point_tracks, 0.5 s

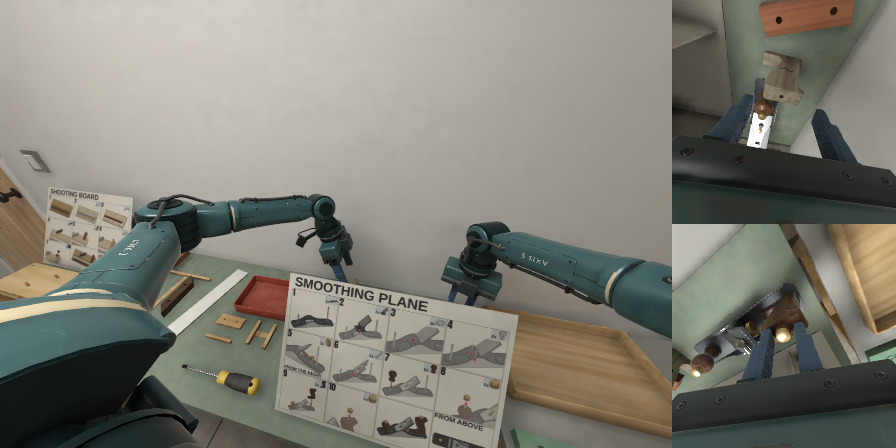R 311 204 569, 0 85 53, 83 30 -48, 25. L 29 134 642, 33 84 42, 24 -51 83, 70. Base. Camera 599, 0 -85 -53
0: (472.8, 268.4, 0.506)
1: (448.0, 299.4, 0.580)
2: (467.3, 307.7, 0.558)
10: (330.9, 235.4, 0.591)
11: (348.0, 259.6, 0.679)
12: (341.7, 281.1, 0.605)
base: (0.000, 0.000, 0.000)

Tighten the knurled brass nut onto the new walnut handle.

0: (472.3, 268.2, 0.506)
1: (452.2, 307.7, 0.558)
2: (462.1, 299.3, 0.580)
10: (331.0, 235.3, 0.591)
11: (348.0, 259.5, 0.679)
12: (341.7, 281.1, 0.604)
